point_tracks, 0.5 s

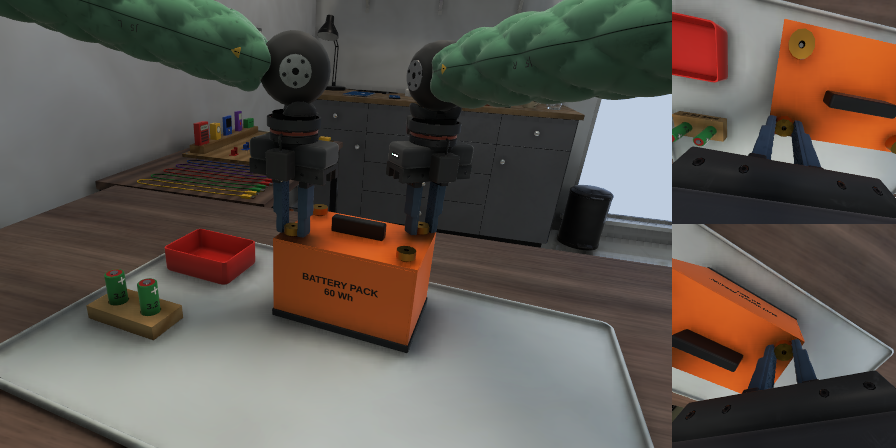R 126 1 639, -5 92 38, 93 -10 36, 23. L -61 1 611, -5 92 38, 91 20 -37, 23. Camera 389, 5 -92 -38
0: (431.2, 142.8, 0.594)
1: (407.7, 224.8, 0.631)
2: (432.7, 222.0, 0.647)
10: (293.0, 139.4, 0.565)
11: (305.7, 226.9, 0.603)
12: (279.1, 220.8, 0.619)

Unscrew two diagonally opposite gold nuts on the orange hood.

0: (431.2, 142.0, 0.593)
1: (421.7, 227.1, 0.623)
2: (419.1, 218.4, 0.655)
10: (292.7, 139.1, 0.566)
11: (302.0, 221.1, 0.622)
12: (282.1, 226.2, 0.601)
